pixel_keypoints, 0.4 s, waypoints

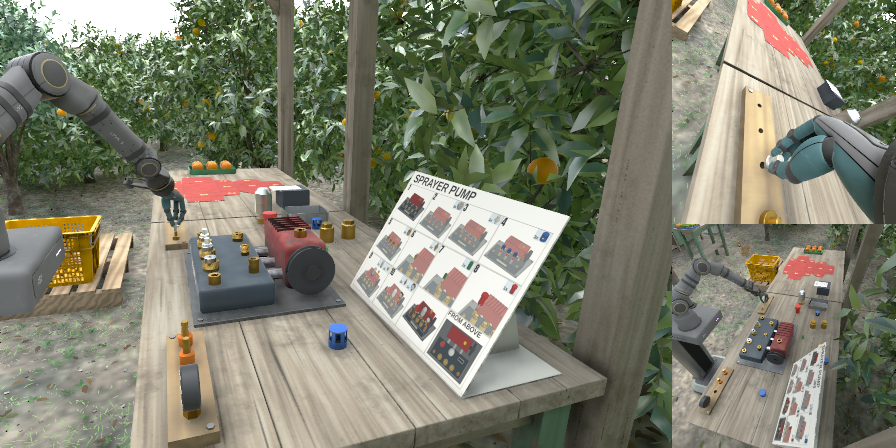R -476 -7 1310, -2 96 27, 33 -25 91, 5, tips 13 30 104, 20 47 106, 5 49 105. Base. Camera 412, 3 -96 -27

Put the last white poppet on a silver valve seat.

R338413420338479424343477419t501507498i499496499m500497499 B500500500
